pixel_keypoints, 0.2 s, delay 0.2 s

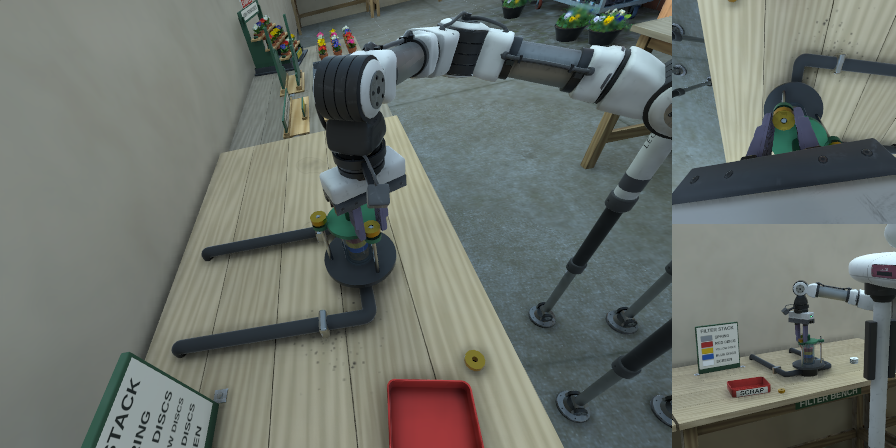R 57 4 489, 19 69 70, -90 41 -16, 28. Base. Camera 534, -19 -69 -70

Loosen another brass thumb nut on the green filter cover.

R525411496535496502533510492 B500500500
